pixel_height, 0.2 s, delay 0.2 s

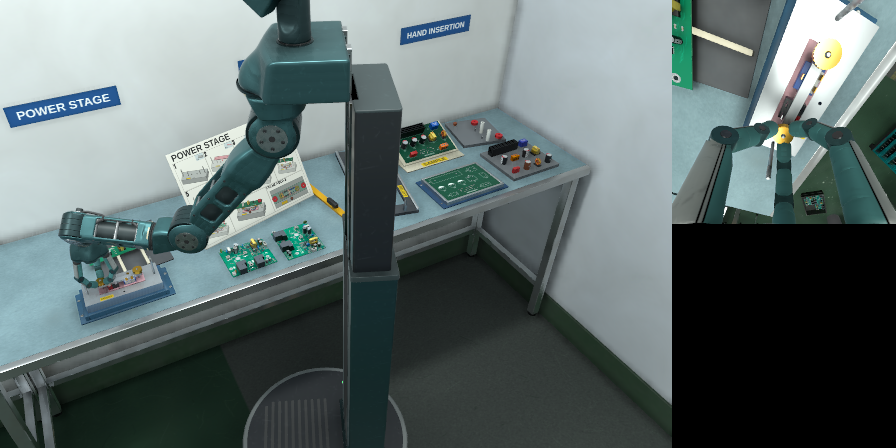R -630 1062 1103, 0 100 1, 36 1 -93, 17, tips 0 -17 151, 13 8 151, -15 9 152. Base. Camera 1145, 0 62 78, 100 1 0

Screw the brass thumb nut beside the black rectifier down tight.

R099278084500500500498t500499500i500500500m500500500 B500500500
